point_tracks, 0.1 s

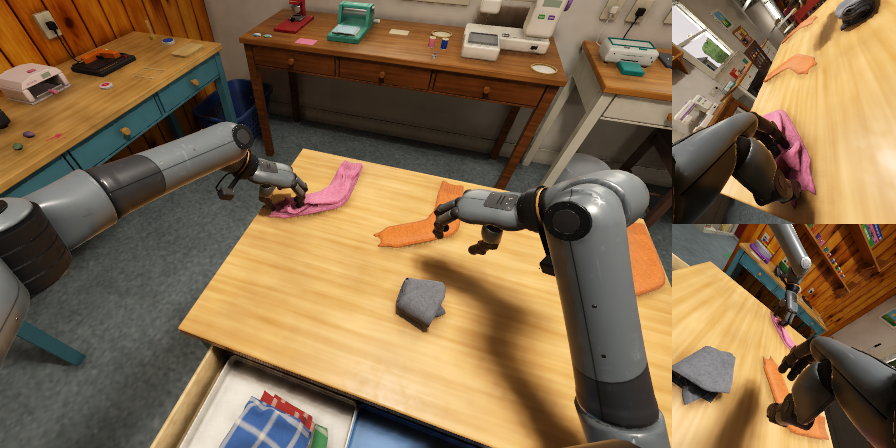R 222 27 567, -3 50 86, -80 -53 28, 45, tips 17 16 123, 26 78 124, 6 77 125, -13 40 66. L -125 -50 770, 3 56 83, -97 23 -12, 46, tips 17 -15 123, 26 -78 124, 6 -77 124, -13 -40 67. Base. Head -7 49. Camera 679, 0 -66 -75
0: (487.4, 200.6, 0.464)
1: (474.2, 248.0, 0.558)
2: (441.3, 228.3, 0.577)
3: (0.017, 0.016, 0.123)
4: (0.026, 0.078, 0.124)
5: (0.006, 0.077, 0.125)
6: (-0.013, 0.040, 0.066)
10: (274.8, 168.1, 0.671)
11: (271.0, 205.7, 0.766)
12: (297.3, 199.7, 0.774)
13: (0.017, -0.015, 0.123)
14: (0.026, -0.078, 0.124)
15: (0.006, -0.077, 0.124)
16: (-0.013, -0.040, 0.067)
base: (0.000, 0.000, 0.000)
head: (-0.122, 0.850)

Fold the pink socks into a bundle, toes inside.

0: (487.1, 200.1, 0.465)
1: (474.2, 247.6, 0.559)
2: (441.1, 227.9, 0.578)
4: (0.026, 0.078, 0.125)
10: (276.8, 169.0, 0.674)
11: (274.7, 205.8, 0.770)
12: (297.3, 200.7, 0.776)
13: (0.017, -0.020, 0.123)
14: (0.026, -0.074, 0.125)
15: (0.006, -0.073, 0.124)
16: (-0.013, -0.041, 0.066)
